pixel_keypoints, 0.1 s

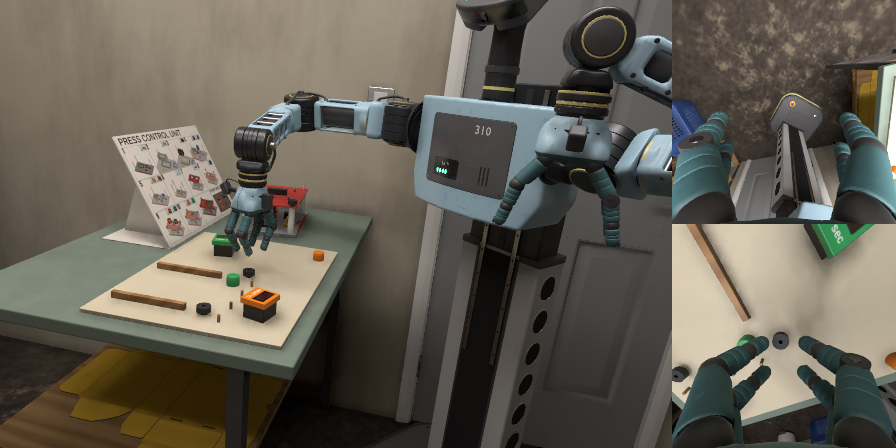R -187 46 1051, -8 95 29, 56 -19 81, 30, tips 19 -23 131, 19 23 131, -19 23 131, -19 -23 131. L 283 -3 621, -9 95 28, -90 -20 39, 112, tips 19 66 131, 19 -66 131, -19 -66 131, -19 66 131. Base. Camera 1237, 9 -96 -28

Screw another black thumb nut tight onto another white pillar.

R416466501407549499421541501t500500500i500500500m500500500r500500500 L738356501 B500500500
